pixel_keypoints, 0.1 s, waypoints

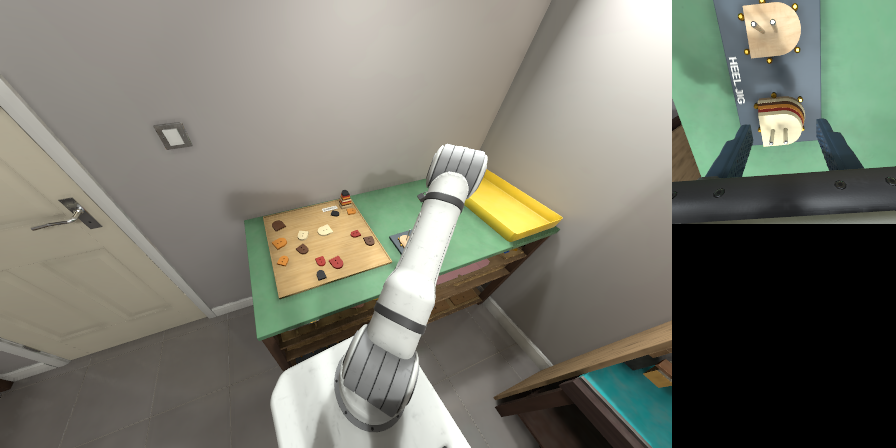R 403 -13 953, 0 70 71, -34 -67 66, 64. Base. Head -25 45. Camera 1578, 0 -71 -71

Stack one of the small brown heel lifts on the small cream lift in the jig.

R587459484584501490574484482 B501500500 E496500
